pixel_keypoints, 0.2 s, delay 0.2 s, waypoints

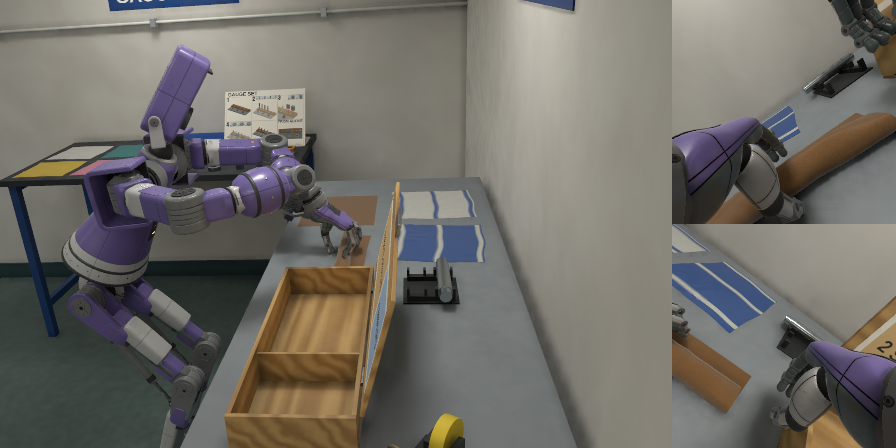R 6 69 1634, -3 93 38, 99 7 -9, 22, tips 15 28 124, 21 65 125, 4 65 126, -13 66 122. L 25 64 1847, 36 88 30, -92 29 26, 62, tips 15 -9 125, 21 -85 126, 4 -86 125, -12 -86 122. Base. Camera 1628, -6 -93 -37

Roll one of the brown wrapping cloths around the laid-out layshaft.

R502474500494537499507538500t500499500i500500500m500500500r500500500 L493477501496536499518526501t500496500i500504500m500505500r500505500 B500500500
